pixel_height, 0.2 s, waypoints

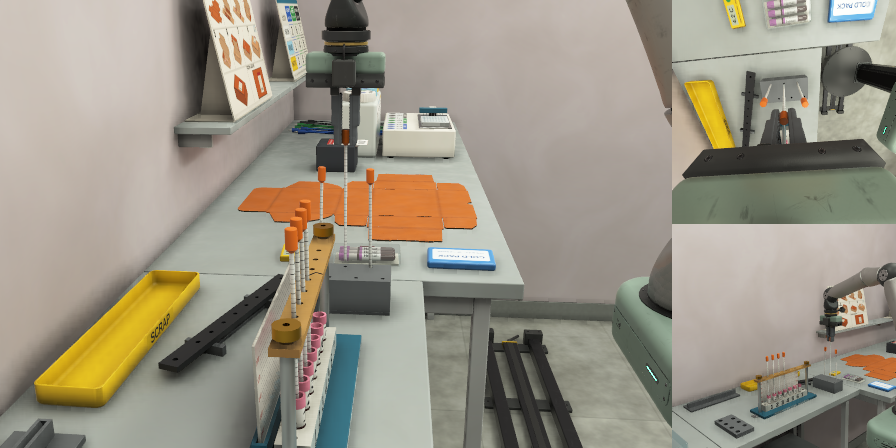R 14 181 1014, 0 100 0, 100 0 -10, 11. Camera 442, 0 30 95, 100 0 0

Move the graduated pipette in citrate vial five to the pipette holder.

R345136260500500500499
